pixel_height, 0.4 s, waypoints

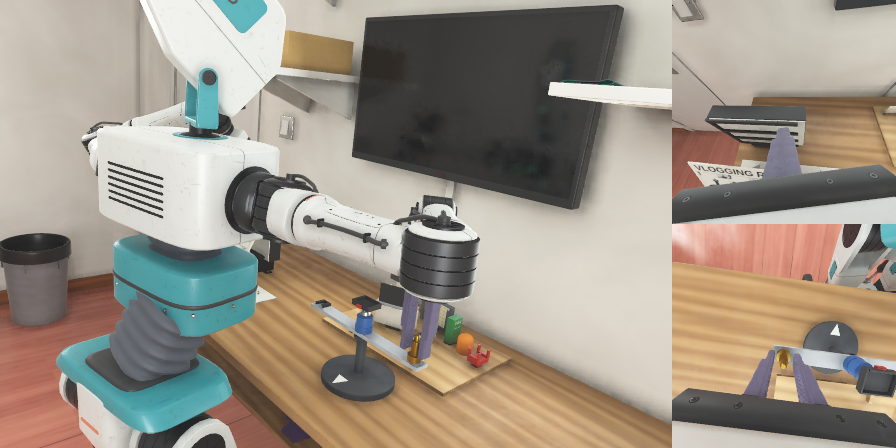R 193 454 853, 0 100 0, -64 0 77, 34. L -232 270 1494, 39 74 54, 79 3 -61, 0. Base. Camera 600, 2 26 97, 100 -9 0

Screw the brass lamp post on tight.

R414346145500445499466 L249172330 B500500500
